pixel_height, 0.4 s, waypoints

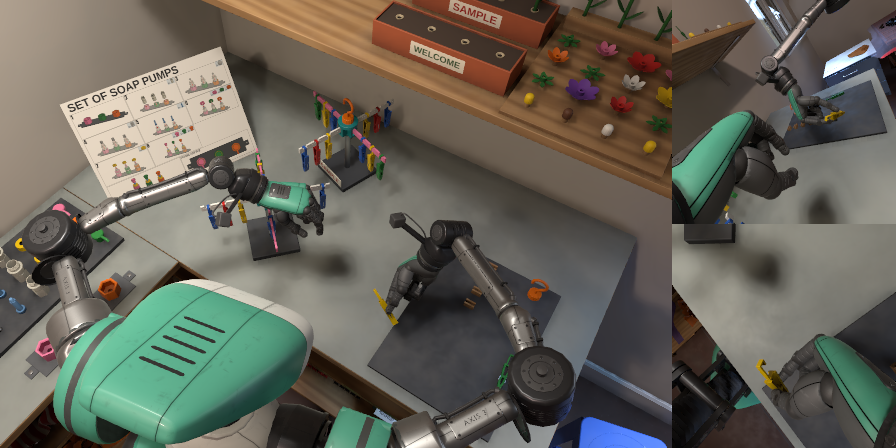R 108 1059 538, -47 56 -68, -2 77 64, 3, tips 15 34 124, 16 59 125, 7 45 63, -10 43 56, -22 41 51. L -58 955 658, 38 92 -9, -91 39 11, 9, tips 15 -30 124, 15 -65 126, 6 -44 74, -10 -41 65, -21 -39 59. Base. Camera 1181, 0 82 58, 100 0 0

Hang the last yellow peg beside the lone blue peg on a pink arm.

R359277136519450548497t501511497i502489496m500499500r500500500l501500500 L332246217509554491500t500500500i500500500m500500500r500500500l500500500 B500500500
